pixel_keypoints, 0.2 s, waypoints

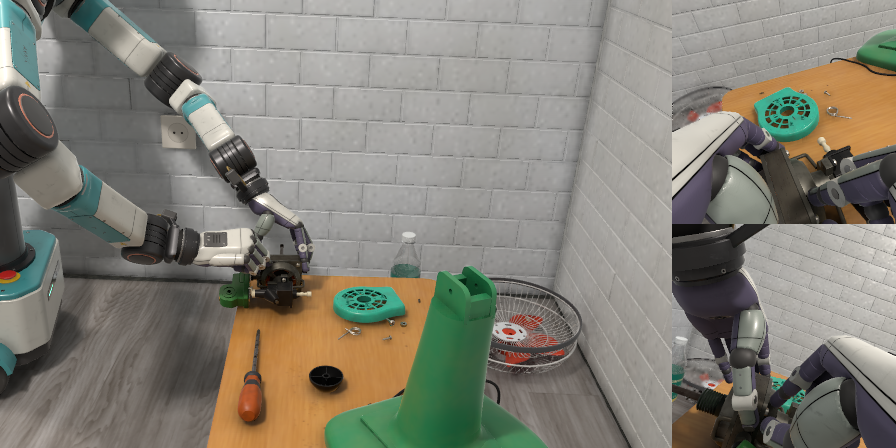R -138 78 1293, 50 57 65, 86 -43 -28, 0, tips 18 34 122, 21 60 122, 6 34 79, -9 30 73, -16 31 64. L -105 75 1322, -7 99 -7, -99 -8 -8, 73, tips 14 -7 123, 20 -97 121, 4 -94 123, -12 -93 120, -28 -91 104. Camera 951, 4 -91 -41

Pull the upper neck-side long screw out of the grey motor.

R385506502418566502429557501t500500500i500500500m500500500r500500499l501500500 L448467501423558502464563501t502453485i500524502m501516499r499505501l500500500
